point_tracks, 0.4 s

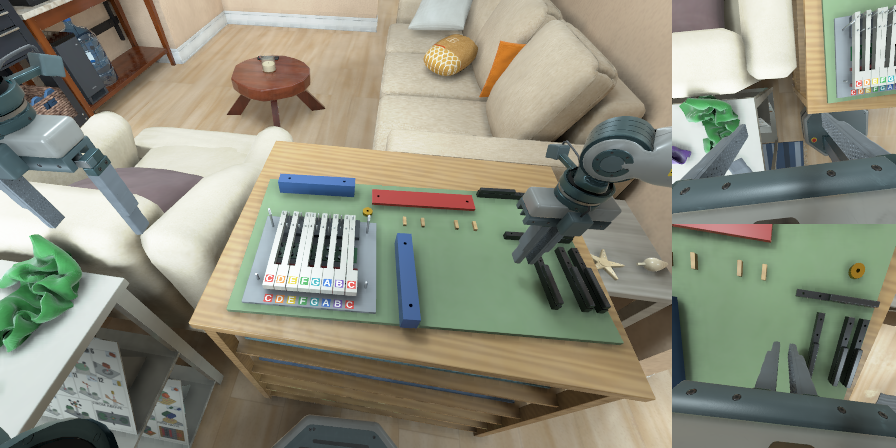R 381 64 612, 0 64 77, 100 7 -5, 15. L -366 -5 462, 0 64 77, 100 7 -6, 128. Base. Camera 588, 0 -64 -77
0: (557.8, 215.6, 0.520)
1: (515.1, 254.3, 0.613)
2: (533.1, 255.6, 0.611)
10: (34.1, 155.7, 0.370)
11: (140.9, 223.0, 0.457)
12: (48.4, 216.4, 0.466)
base: (0.000, 0.000, 0.000)

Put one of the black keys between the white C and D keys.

0: (593.3, 225.5, 0.522)
1: (545.8, 262.6, 0.615)
2: (563.9, 263.9, 0.613)
10: (34.2, 155.5, 0.369)
11: (141.0, 222.9, 0.457)
12: (48.5, 216.2, 0.466)
